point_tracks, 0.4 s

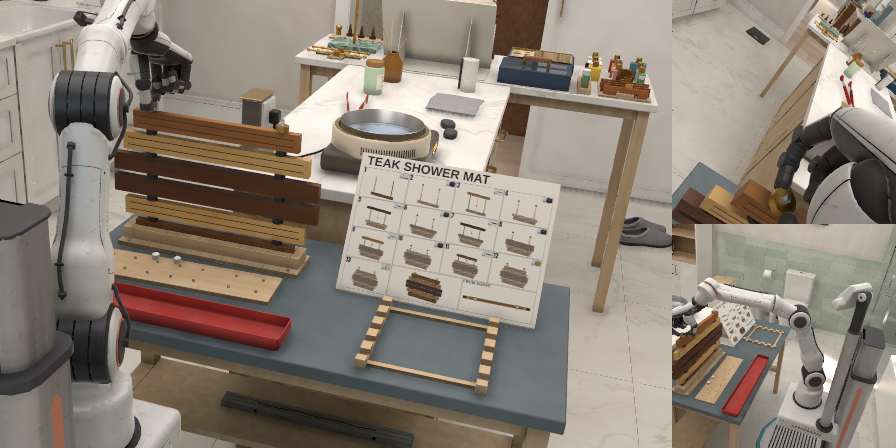R -395 -247 1805, -7 91 41, 28 -38 88, 6, tips 15 46 156, 34 84 157, 9 63 99, -14 59 88, -30 58 80. Base. Camera 856, 7 -91 -41
0: (151.4, 53.9, 1.756)
1: (149.7, 110.4, 1.794)
2: (155.4, 107.3, 1.817)
3: (0.015, 0.046, 0.156)
4: (0.034, 0.084, 0.157)
5: (0.009, 0.063, 0.099)
6: (-0.014, 0.059, 0.088)
7: (-0.030, 0.058, 0.080)
base: (0.000, 0.000, 0.000)

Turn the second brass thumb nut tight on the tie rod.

0: (151.5, 54.0, 1.757)
1: (150.4, 110.2, 1.797)
2: (154.8, 107.8, 1.814)
3: (0.029, 0.053, 0.151)
4: (0.026, 0.078, 0.153)
5: (0.009, 0.063, 0.098)
